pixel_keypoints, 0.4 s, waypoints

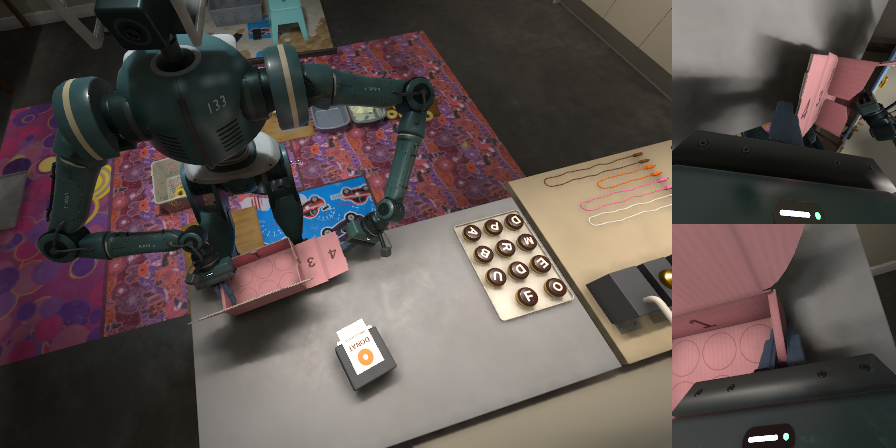R -307 221 935, 34 87 35, -93 36 2, 9. L 13 84 978, -64 58 51, -70 -18 -69, 0. Base. Camera 946, -2 -48 -88

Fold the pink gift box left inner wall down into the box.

R381558504399609505392613502 L527508497489537466502544500 B500500500
